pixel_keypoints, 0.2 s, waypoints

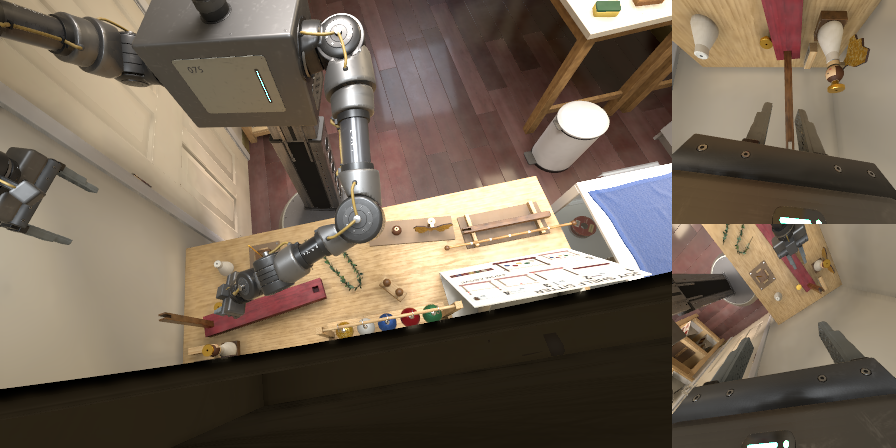R -466 -20 567, 14 37 92, -20 92 -34, 92. L -330 229 905, -65 42 63, 1 84 -55, 34. Base. Camera 1104, -14 -37 -92

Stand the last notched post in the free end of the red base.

R166432501 L417594498398624507403597508 B500500500
